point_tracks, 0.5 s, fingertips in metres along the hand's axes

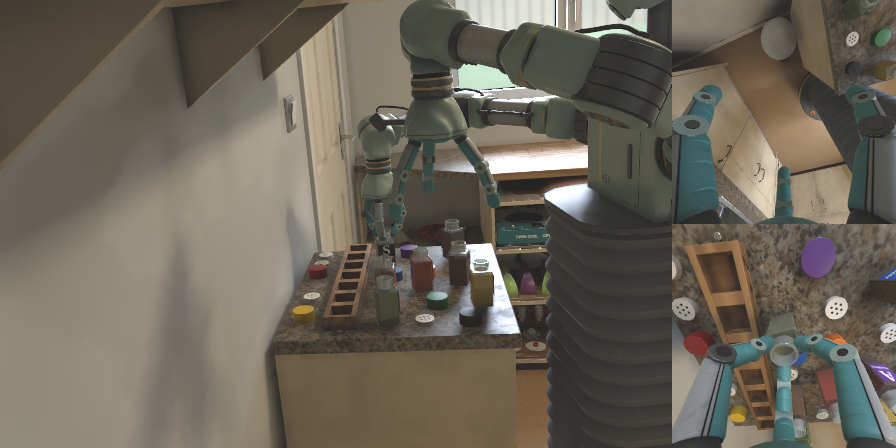R 115 20 1570, 10 95 28, 74 12 -66, 26, tips 0 -21 147, 18 11 146, -19 11 146. L 153 -39 974, 10 95 28, -5 -28 96, 142, tips 0 82 147, 71 -41 147, -71 -41 147. Base. Camera 568, -10 -95 -28
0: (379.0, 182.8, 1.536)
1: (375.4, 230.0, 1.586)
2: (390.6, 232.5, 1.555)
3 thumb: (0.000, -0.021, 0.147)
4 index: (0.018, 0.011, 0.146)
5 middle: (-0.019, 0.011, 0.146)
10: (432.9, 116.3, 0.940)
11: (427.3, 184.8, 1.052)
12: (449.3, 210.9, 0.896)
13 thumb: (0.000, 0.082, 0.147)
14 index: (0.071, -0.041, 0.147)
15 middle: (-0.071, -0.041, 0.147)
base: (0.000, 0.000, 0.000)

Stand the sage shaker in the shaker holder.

0: (368.3, 159.3, 1.551)
1: (366.2, 207.9, 1.590)
2: (378.7, 207.8, 1.580)
3 thumb: (0.000, -0.010, 0.142)
4 index: (0.003, 0.002, 0.138)
5 middle: (-0.004, 0.003, 0.139)
10: (433.0, 116.2, 0.940)
11: (427.4, 184.7, 1.052)
12: (449.5, 210.8, 0.896)
